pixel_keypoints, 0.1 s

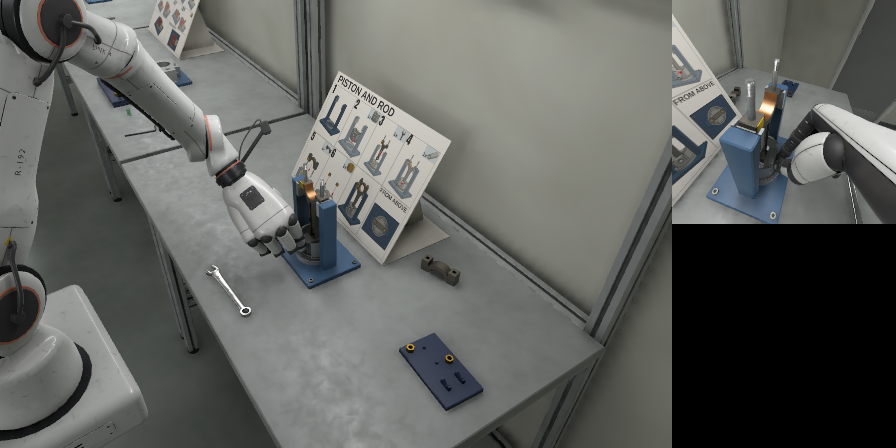R -81 43 1116, 35 58 73, 51 53 -67, 0, tips 21 59 176, 23 74 178, 9 63 91, -14 60 81, -31 59 73. Base. Camera 778, 0 -79 -62

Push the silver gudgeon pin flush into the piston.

R437478500459524500463532500t501509497i502490497m500500499r499502498l501500500
